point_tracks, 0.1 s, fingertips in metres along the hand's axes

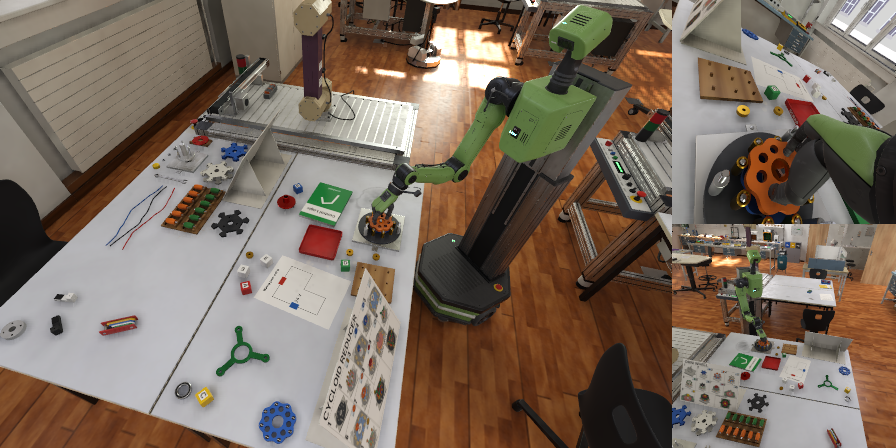R 189 -16 1379, -2 67 74, -86 36 -35, 28, tips 15 17 124, 15 76 126, 6 45 63, -10 43 56. Base. Camera 1789, 3 -67 -74
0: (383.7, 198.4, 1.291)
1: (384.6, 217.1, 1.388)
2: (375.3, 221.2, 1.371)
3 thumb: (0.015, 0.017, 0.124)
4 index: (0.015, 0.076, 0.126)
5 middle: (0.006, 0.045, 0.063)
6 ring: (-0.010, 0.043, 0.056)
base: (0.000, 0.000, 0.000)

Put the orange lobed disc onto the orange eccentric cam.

0: (383.5, 199.7, 1.296)
1: (382.9, 218.9, 1.391)
2: (376.5, 221.7, 1.379)
3 thumb: (0.016, 0.032, 0.122)
4 index: (0.017, 0.061, 0.123)
6 ring: (-0.010, 0.042, 0.056)
